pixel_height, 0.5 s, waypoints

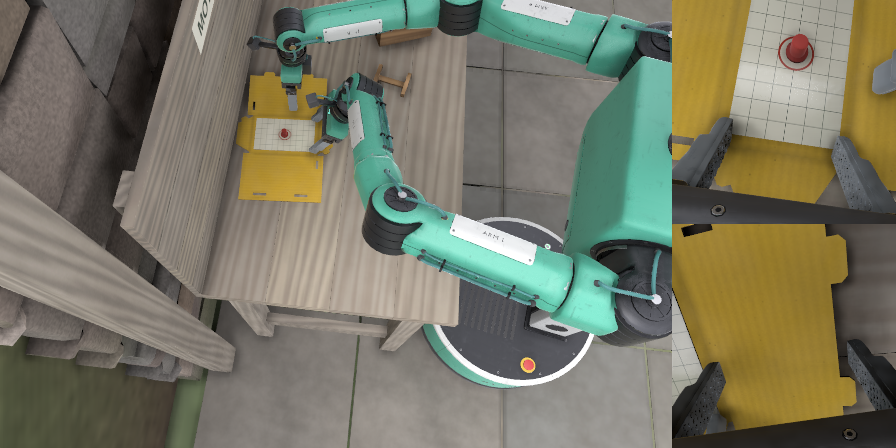R -84 1124 786, -1 100 -3, 4 3 100, 97. L -29 1137 663, -51 86 2, 5 0 100, 79. Base. Camera 1154, 2 94 35, 100 -2 0

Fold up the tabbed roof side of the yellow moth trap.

R291081030478502511443 L315134010499500499501 B500500500
